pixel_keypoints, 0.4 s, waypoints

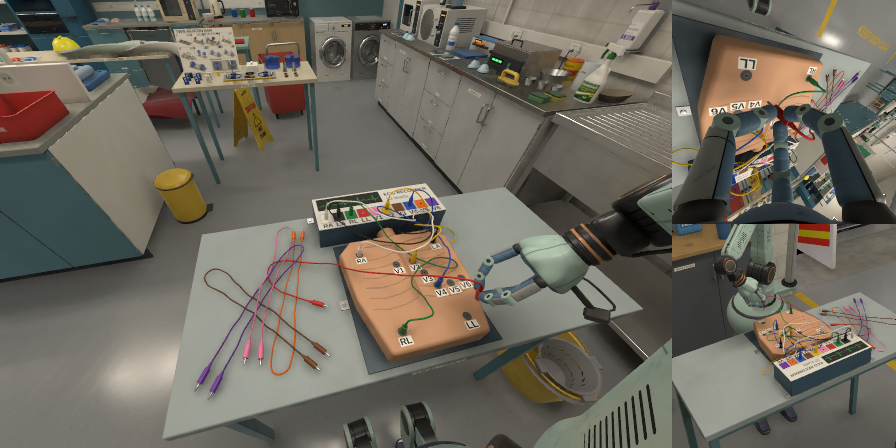R 276 125 464, -59 57 57, -81 -43 -40, 10, tips 0 -18 147, 11 2 145, -11 1 146. Base. Head -13 46. Camera 587, 0 -70 -72

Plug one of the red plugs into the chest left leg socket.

R732579586664621535661616539t500500500i485498493m515499493 B500500500 E500500
